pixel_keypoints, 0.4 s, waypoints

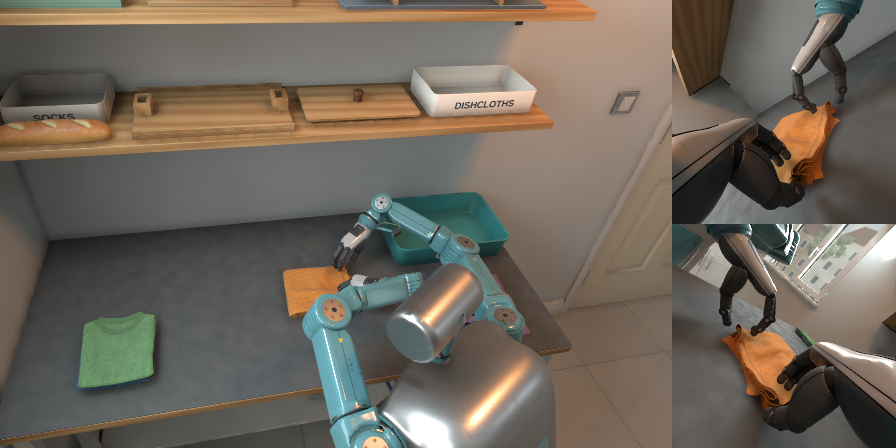R 28 129 1585, -28 85 44, -69 14 -71, 37, tips 15 21 124, 21 73 126, 4 73 125. L 51 222 1474, -33 63 70, 84 54 -9, 37, tips 15 -21 124, 21 -73 125, 4 -73 125. Base. Camera 1950, 7 -76 -64

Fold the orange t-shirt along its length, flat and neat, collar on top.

R520511502513557499504561503t500500500i500500500m500500500 L533578499526622499507602500t500500500i500500500m500500500 B500500500
